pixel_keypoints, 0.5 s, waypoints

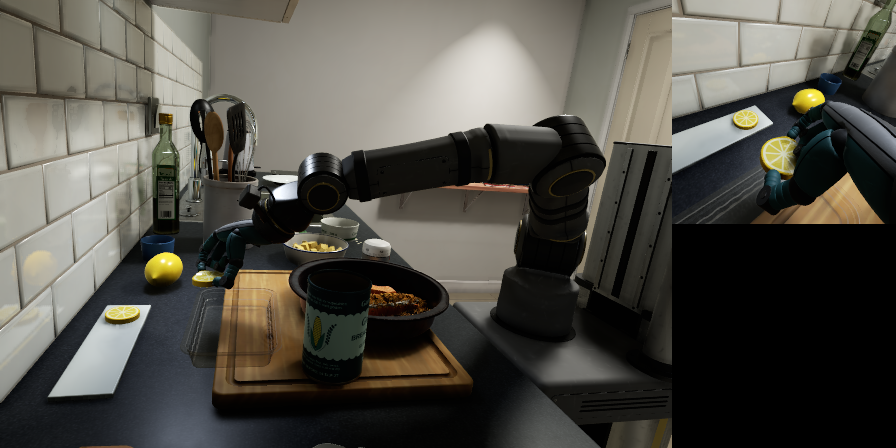R -181 80 600, -48 87 -13, -62 -23 75, 26, tips 13 13 90, 13 67 92, 5 37 61. Base. Camera 314, 9 -97 -24

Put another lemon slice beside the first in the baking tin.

R536470581493566637493553639t500501500i500499500m500500500 B500500500
